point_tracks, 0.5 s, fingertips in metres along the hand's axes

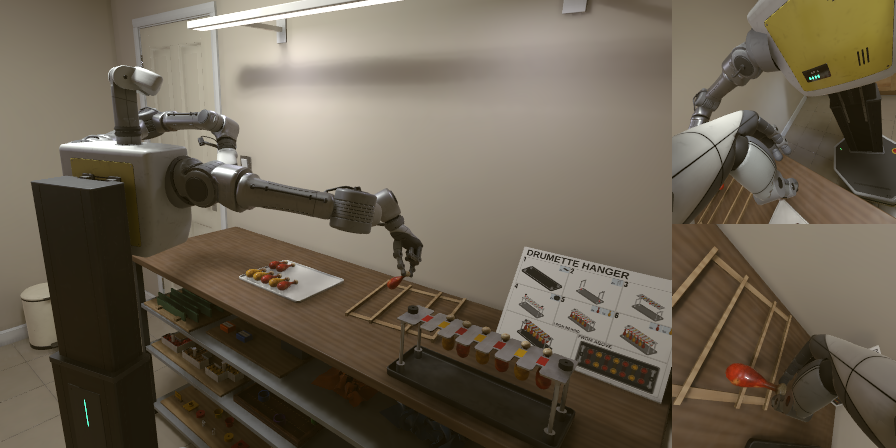R 225 152 1383, -2 96 -28, 82 17 55, 6, tips 16 35 134, 17 66 135, 7 49 68, -11 46 60. L -377 -108 1482, -2 96 27, -27 -26 93, 35, tips 14 -25 134, 25 -77 136, 7 -76 135, -11 -44 71. Base. Camera 691, 2 -96 -27
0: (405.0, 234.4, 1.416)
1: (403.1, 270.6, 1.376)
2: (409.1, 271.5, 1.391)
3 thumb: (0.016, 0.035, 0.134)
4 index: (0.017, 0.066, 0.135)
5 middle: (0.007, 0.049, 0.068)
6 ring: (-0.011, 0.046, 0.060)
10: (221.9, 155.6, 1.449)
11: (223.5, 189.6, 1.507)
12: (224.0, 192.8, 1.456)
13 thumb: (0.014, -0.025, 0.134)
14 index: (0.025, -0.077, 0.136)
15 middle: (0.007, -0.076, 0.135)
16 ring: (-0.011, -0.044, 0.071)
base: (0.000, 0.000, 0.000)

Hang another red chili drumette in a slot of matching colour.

0: (433.0, 249.3, 1.298)
1: (427.9, 288.0, 1.252)
2: (434.8, 289.0, 1.252)
3 thumb: (0.016, 0.043, 0.132)
4 index: (0.018, 0.059, 0.133)
5 middle: (0.007, 0.048, 0.068)
6 ring: (-0.011, 0.046, 0.061)
16 ring: (-0.011, -0.043, 0.070)
